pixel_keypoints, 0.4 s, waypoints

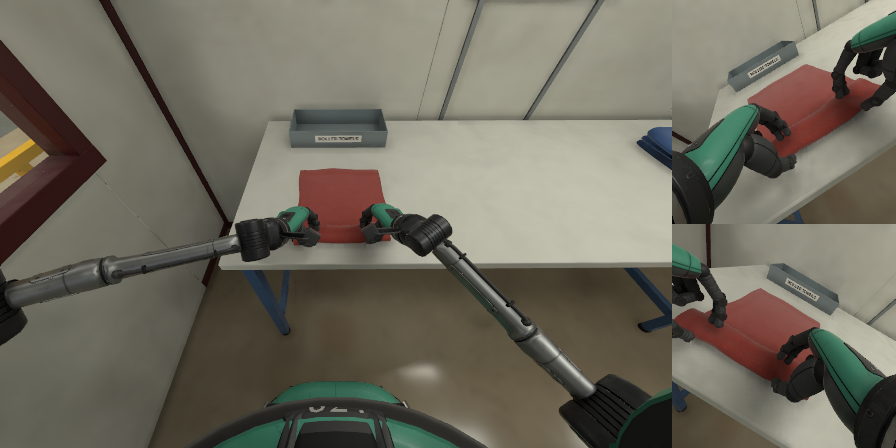R 84 22 633, -28 48 83, -13 -88 46, 30, tips 15 25 124, 24 69 125, 6 70 125, -10 40 66, -22 39 60. L -63 29 626, 28 48 83, -14 88 -46, 29, tips 15 -25 124, 24 -69 125, 7 -69 125, -10 -40 66, -21 -39 60. Base. Head 0 46. Camera 1341, 0 -64 -77

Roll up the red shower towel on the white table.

R550482522532530517528501521t500500500i500501500m500501501r500501500l500500501 L456487522473535516478506521t500500500i500500500m500499500r500500501l501499500
